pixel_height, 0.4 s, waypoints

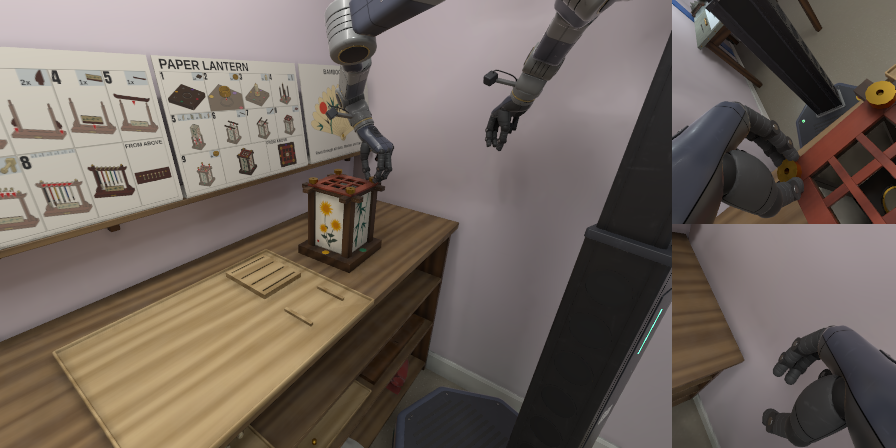R 457 170 947, 0 100 0, 3 0 100, 34, tips 15 23 125, 24 71 126, 6 71 125, -10 40 67, -21 39 60. L 113 264 909, 1 100 0, -72 0 69, 16, tips 16 -30 124, 24 -59 125, 6 -62 125, -10 -43 56, -22 -42 51. Base. Camera 498, 1 41 91, 100 -3 0

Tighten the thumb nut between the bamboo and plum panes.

R495143328500500500501t500500500i500500500m500500500r500501499l500500500 L373175234500554501485t500481494i498509497m499510496r500500500l500500500
